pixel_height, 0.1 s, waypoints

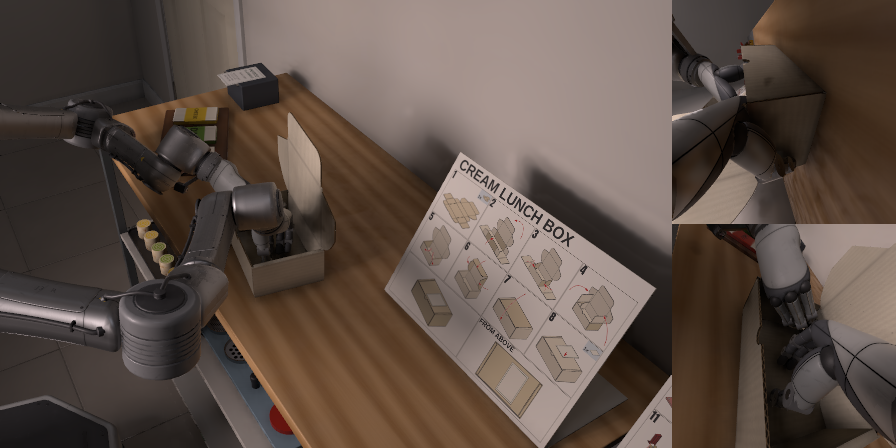R -126 902 1079, 1 100 0, 15 0 99, 38, tips 14 24 133, 24 77 135, 6 79 135, -11 82 131. L -131 884 1209, 76 58 30, -37 -1 93, 14, tips 16 -35 133, 24 -63 133, 6 -67 133, -11 -66 132. Base. Camera 920, 0 60 80, 100 0 0

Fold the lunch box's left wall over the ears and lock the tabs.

R270260007500500501503t500499501i500504501m500500500 L275215018501501496487t500491498i500501500m500499501r500499500 B500499500
